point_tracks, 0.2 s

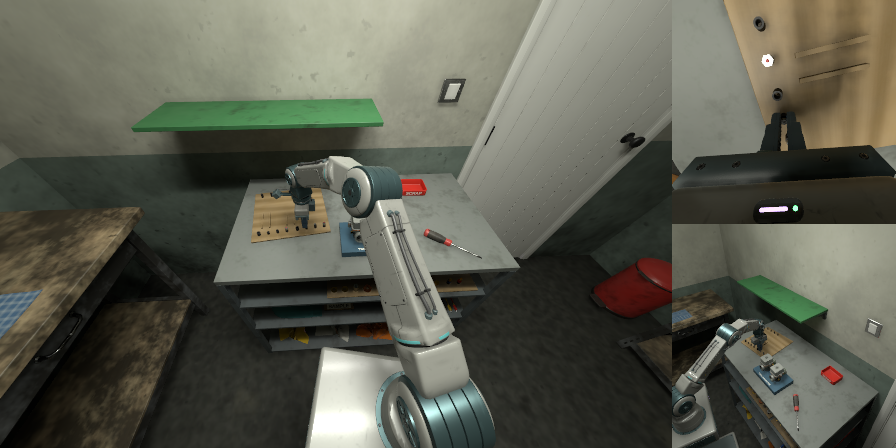R -123 -2 884, -1 70 72, -5 -72 70, 7. Camera 672, 0 -69 -72
0: (300.9, 199.0, 0.798)
1: (303.7, 225.1, 0.874)
2: (304.0, 220.1, 0.893)

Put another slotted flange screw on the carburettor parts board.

0: (300.9, 198.9, 0.797)
1: (303.6, 225.9, 0.870)
2: (304.1, 218.9, 0.897)
